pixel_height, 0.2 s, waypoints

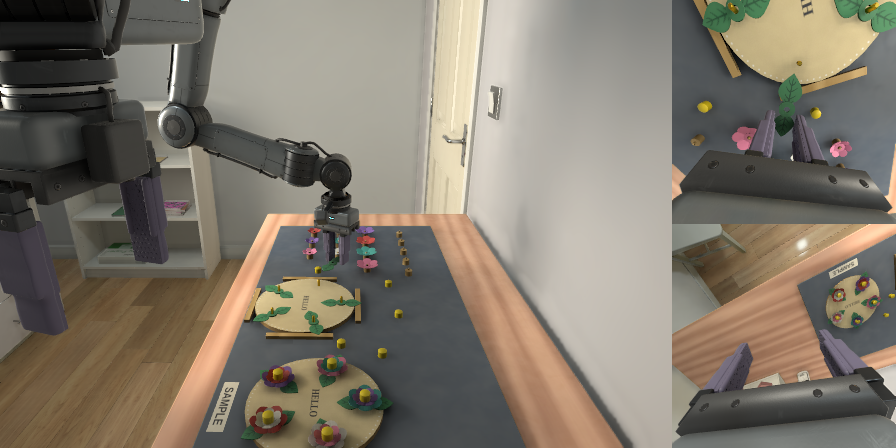R -175 157 297, 0 100 0, 30 0 96, 94. L -3 467 968, 0 100 0, -86 0 51, 27. Base. Camera 530, 0 37 93, 100 1 0

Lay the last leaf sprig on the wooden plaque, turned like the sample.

R102275374 L327262059499487501499 B500500500
